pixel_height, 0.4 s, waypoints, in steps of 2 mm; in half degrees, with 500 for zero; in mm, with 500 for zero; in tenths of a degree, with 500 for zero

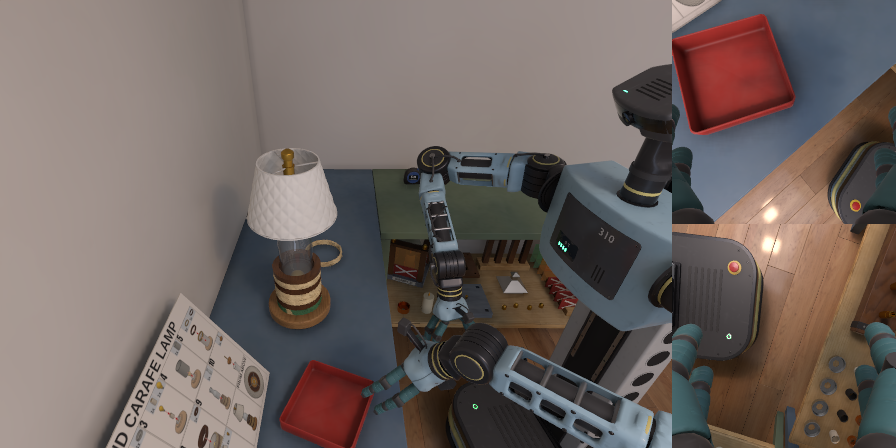R 298 844 665, 11 94 -33, -95 0 -31, 112, tips 19 -67 131, 19 67 131, -19 66 131, -19 -67 131. L 113 672 461, -45 80 40, 66 -1 75, 112, tips 19 80 123, 19 -79 123, -19 -79 123, -19 79 123. Base. Camera 1559, 0 57 82, 100 1 0

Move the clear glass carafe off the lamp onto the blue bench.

R461366357438545493500t500500500i500500500m500500500r500500500 L381370453526527524500i500500500m500500500r500500500
